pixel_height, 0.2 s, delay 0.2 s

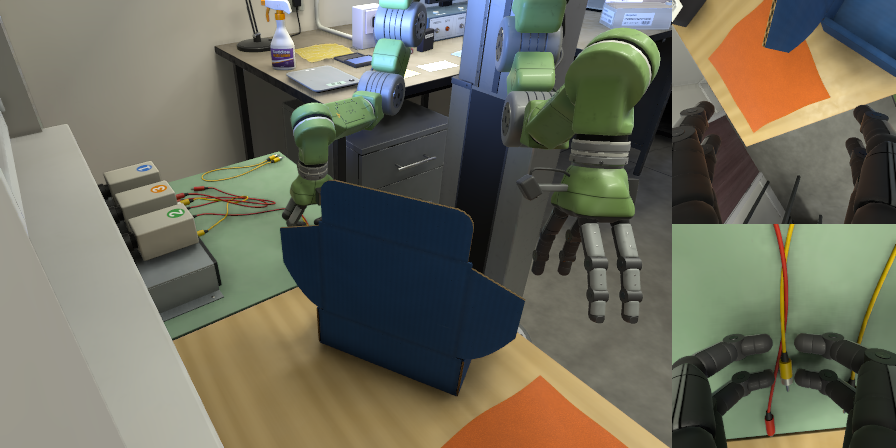R -66 609 883, -5 100 3, 93 4 38, 17, tips 19 -17 130, 18 17 130, -18 17 130, -18 -17 130. L 291 400 451, -4 94 -34, -3 34 94, 126, tips 18 74 147, 18 -74 147, -18 -74 147, -18 74 147. Base. Camera 619, -1 55 83, 100 2 0

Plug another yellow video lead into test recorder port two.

R314233002502490497501t500499501i500501501m500500501r500500501 L577285220
